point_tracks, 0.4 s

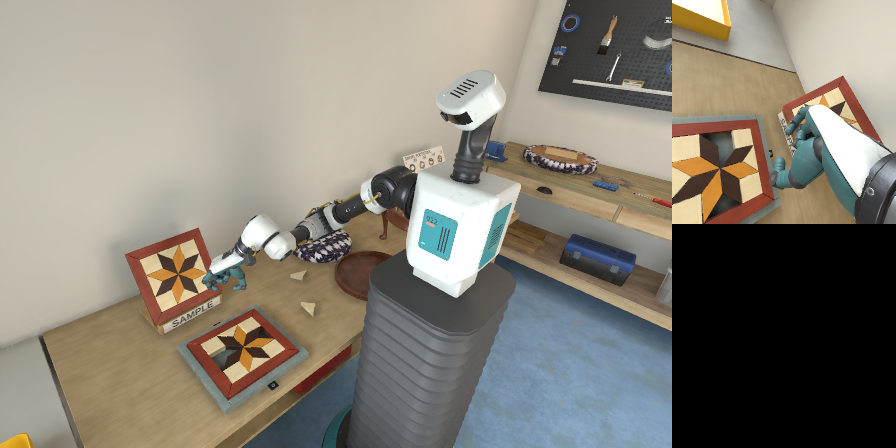R -314 191 1024, -7 87 48, -99 -2 -10, 25, tips 17 19 107, 17 74 108, 7 43 74, -10 40 66, -22 39 59. Base. Camera 884, 7 -87 -48
0: (221.7, 255.1, 0.966)
1: (233.2, 289.9, 1.026)
2: (217.2, 289.8, 1.022)
3: (0.017, 0.019, 0.107)
4: (0.017, 0.074, 0.108)
5: (0.007, 0.043, 0.074)
6: (-0.010, 0.040, 0.066)
7: (-0.022, 0.039, 0.059)
base: (0.000, 0.000, 0.000)

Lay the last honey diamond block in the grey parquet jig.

0: (220.6, 256.0, 0.964)
1: (232.3, 290.8, 1.024)
2: (216.3, 290.8, 1.020)
6: (-0.010, 0.040, 0.065)
7: (-0.021, 0.039, 0.059)
base: (-0.032, 0.002, -0.041)
